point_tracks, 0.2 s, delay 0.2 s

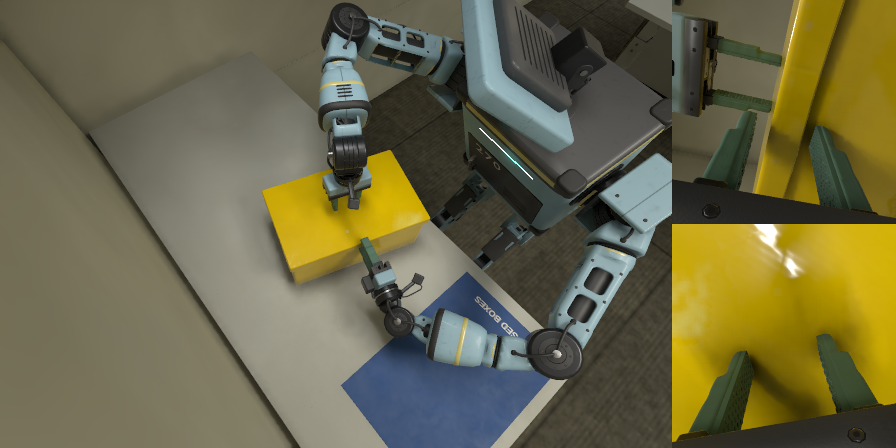R 25 -58 987, -2 46 89, -93 32 -18, 50. L 74 58 954, -37 -83 41, -2 45 89, 42. Base. Camera 1022, 1 -46 -89
0: (346.4, 175.3, 0.881)
1: (356.5, 197.3, 0.994)
2: (332.1, 205.4, 0.981)
10: (383.7, 287.9, 0.904)
11: (362.8, 250.3, 0.981)
12: (365.0, 240.7, 0.926)
base: (0.000, 0.000, 0.000)

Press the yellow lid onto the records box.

0: (345.9, 176.4, 0.885)
1: (356.0, 198.2, 0.998)
2: (331.7, 206.2, 0.985)
10: (383.3, 288.2, 0.904)
11: (362.4, 250.6, 0.982)
12: (364.6, 241.0, 0.926)
